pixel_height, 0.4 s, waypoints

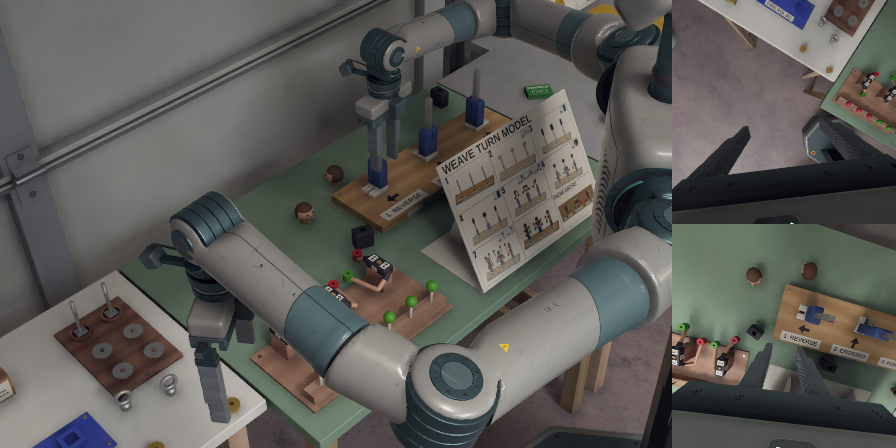R 45 1181 1589, 0 100 0, 64 0 77, 43. L -185 977 842, 0 100 0, 17 0 99, 128. Base. Camera 1357, -3 65 76, 100 5 0

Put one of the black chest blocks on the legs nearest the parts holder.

R361219071500488500500 L232373380 B500500500
